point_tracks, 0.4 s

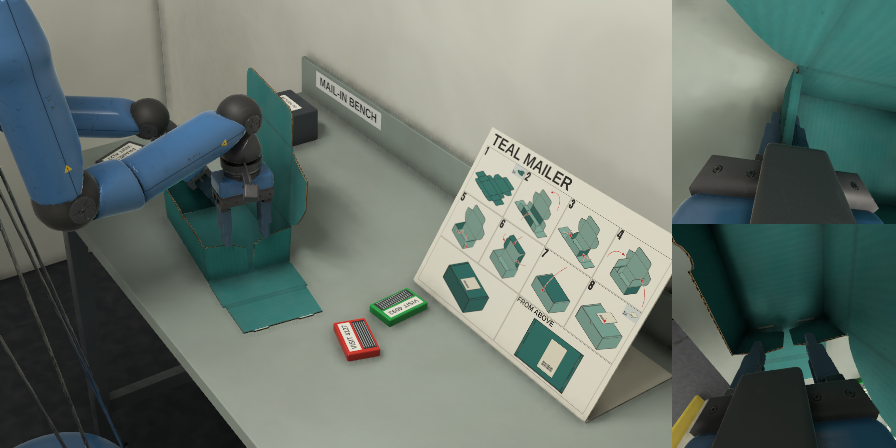R -157 15 1763, 0 84 54, 91 -23 36, 59. L -234 -57 1982, 47 59 65, 43 49 -76, 14. Base. Camera 1055, 1 -84 -54
0: (241.0, 172.0, 1.698)
1: (222.9, 237.2, 1.749)
2: (265.4, 226.8, 1.777)
10: (180.1, 154.3, 1.904)
11: (218.1, 197.7, 1.970)
12: (212.1, 189.6, 1.995)
base: (0.000, 0.000, 0.000)

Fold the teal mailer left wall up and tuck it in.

0: (242.3, 175.2, 1.701)
1: (223.3, 240.1, 1.752)
2: (266.1, 230.0, 1.781)
10: (180.5, 163.8, 1.914)
11: (218.6, 205.6, 1.981)
12: (213.4, 198.4, 2.003)
base: (0.000, 0.000, -0.001)
